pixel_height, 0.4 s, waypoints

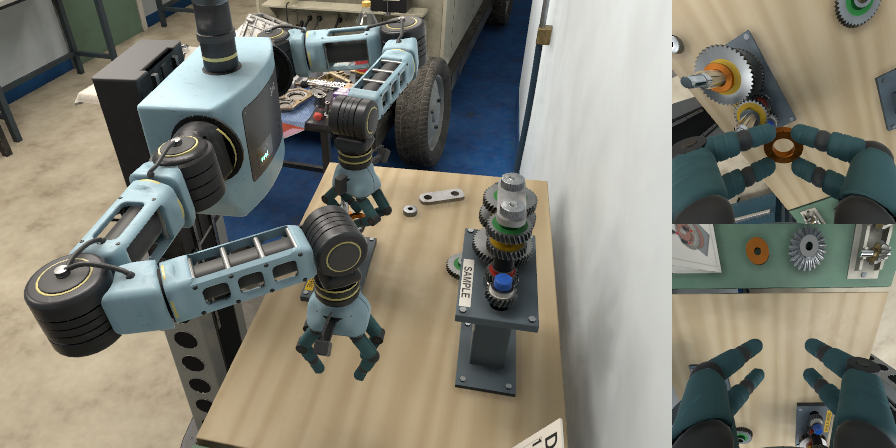R -23 661 556, 0 100 0, -97 0 24, 43, tips 19 -30 131, 19 29 131, -19 30 131, -19 -30 131. L 10 658 880, 0 100 -1, 74 -1 -67, 12, tips 19 13 109, 19 -15 109, -19 -16 109, -19 15 109. Base. Camera 828, -3 60 80, 100 5 0

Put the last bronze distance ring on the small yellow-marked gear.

R341358167t500500500i500500500m500500500r500500500 L335210177501444501488t500494496i500507495m500509494r500492495 B500500500
